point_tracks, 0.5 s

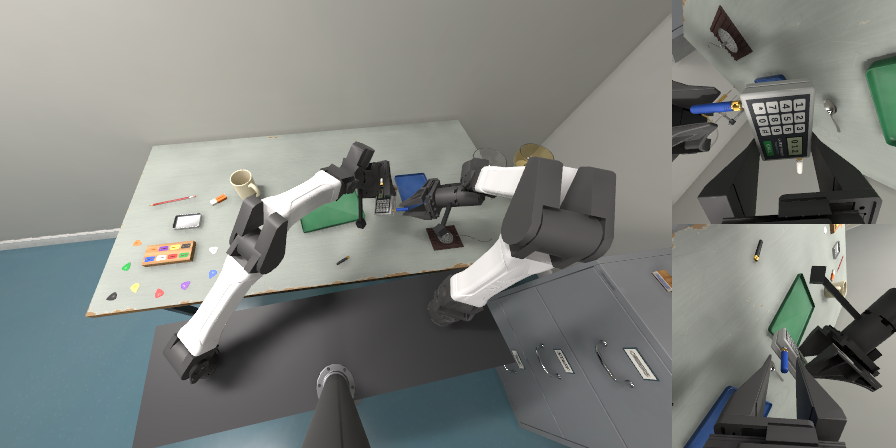R 211 -45 688, -71 1 71, -47 -76 -45, 33. L 163 -97 745, 70 -8 71, -71 2 70, 65. Camera 729, 0 -50 -87
0: (445.0, 205.7, 0.604)
1: (406.6, 215.0, 0.700)
2: (400.9, 201.5, 0.676)
10: (361.8, 193.4, 0.660)
11: (373.4, 195.3, 0.775)
12: (395.4, 192.6, 0.715)

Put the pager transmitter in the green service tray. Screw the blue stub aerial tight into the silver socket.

0: (447.1, 207.0, 0.601)
1: (408.6, 217.4, 0.699)
2: (402.3, 201.7, 0.673)
10: (360.5, 194.4, 0.665)
11: (373.2, 196.3, 0.777)
12: (392.4, 194.0, 0.725)
